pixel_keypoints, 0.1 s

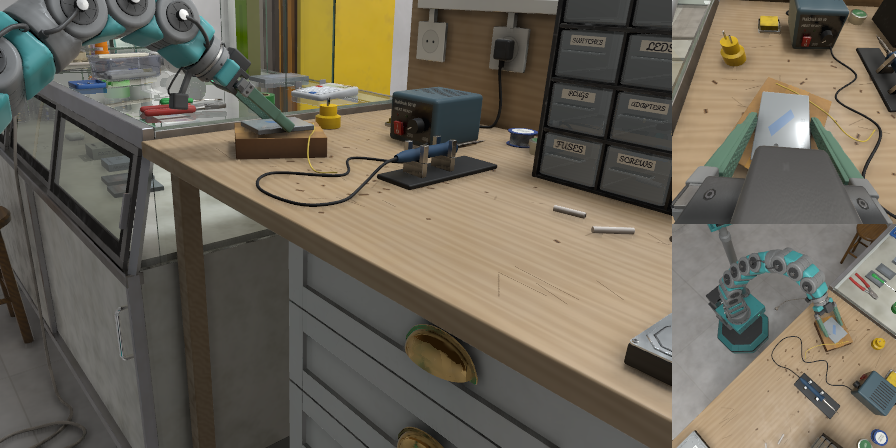R -104 -178 999, 62 50 60, 50 33 -80, 76. Camera 1156, 2 -93 -37

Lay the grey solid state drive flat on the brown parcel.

R387277501428338499450353503
